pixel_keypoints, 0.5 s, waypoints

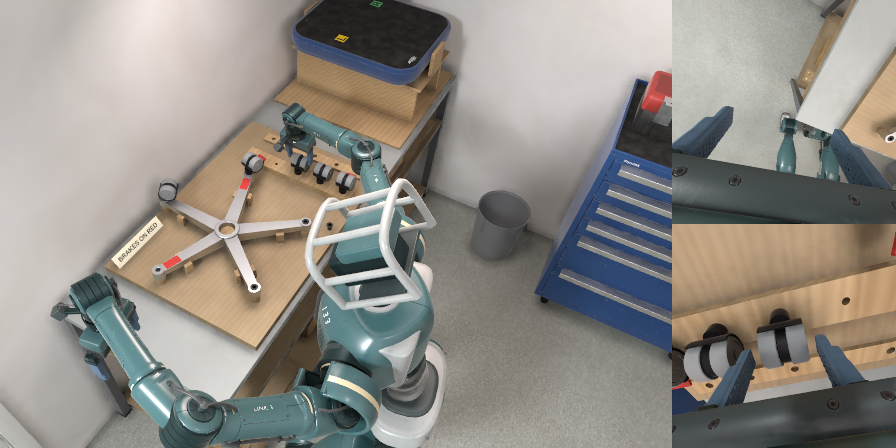R -122 -228 1983, 4 52 85, -88 -39 28, 69. L -450 260 1209, -5 65 76, 31 -71 63, 110. Base. Camera 1476, 5 -65 -76

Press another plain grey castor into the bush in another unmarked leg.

R460376512475416511452402511 L269640500 B500500500
